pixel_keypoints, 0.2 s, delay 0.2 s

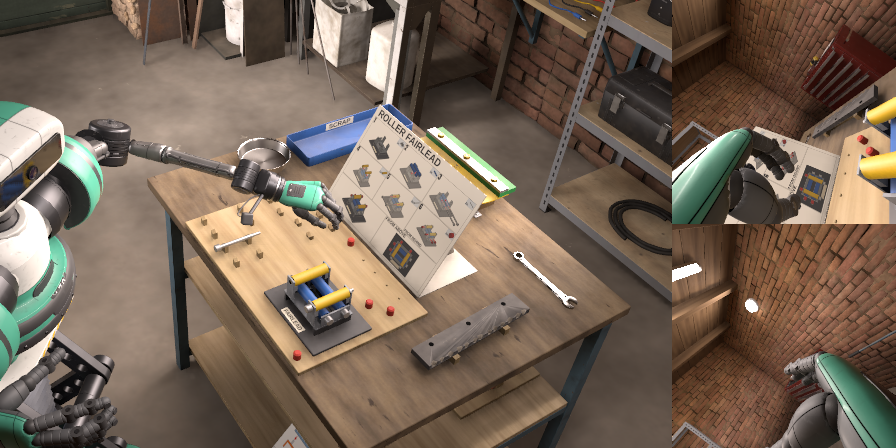R -321 196 1017, 73 -49 47, 67 44 -59, 96, tips 15 -12 123, 21 106 124, 4 106 125, -13 107 122, -28 104 102. L -17 -2 1890, 53 54 65, -82 13 56, 24, tips 15 -28 125, 24 -66 125, 6 -66 125, -10 -40 66, -22 -39 59. Base. Camera 1417, 8 -75 -66

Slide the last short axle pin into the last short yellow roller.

R156821500 L451434546452483546471486551t500500500m500499500r500500499l500500500 B500500500
